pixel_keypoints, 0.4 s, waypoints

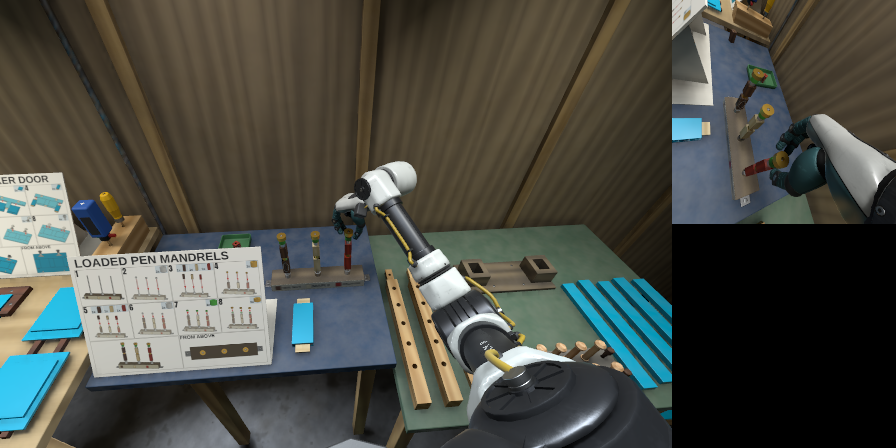R 34 20 808, 1 75 66, -80 -39 45, 28, tips 16 25 124, 23 68 126, 6 68 126, -10 40 66, -21 40 58. Base. Head -33 41. Camera 1557, 0 -75 -66

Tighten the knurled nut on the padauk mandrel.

R513455502522507518502510485t500500500i500500500m500499500r500500500l500499501 B500500500
